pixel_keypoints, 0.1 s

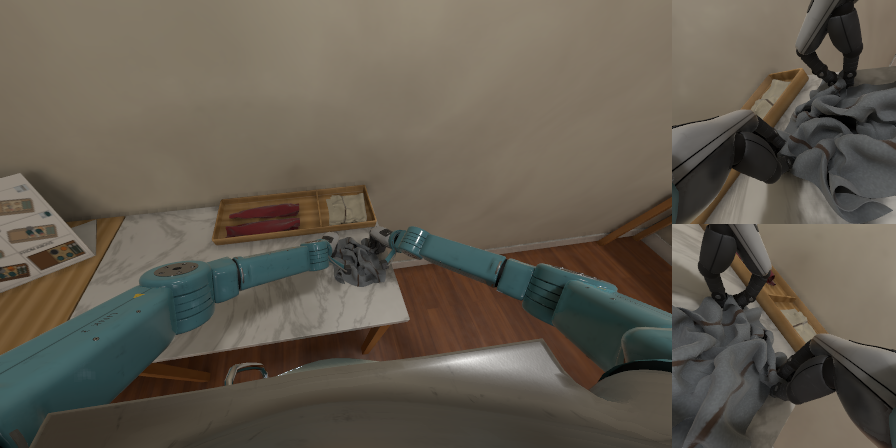R 139 88 784, -3 57 82, -44 -74 50, 0, tips 15 38 125, 22 52 126, 4 51 126. L -14 105 770, 2 56 83, -20 81 -55, 0, tips 15 -45 121, 19 -57 125, 5 -53 123. Base. Camera 1535, 0 -61 -79

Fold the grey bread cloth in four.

R545508500t500508499i499496499m500497499 L494517501494549500496541501t504477488i500522490m500508497 B500500500
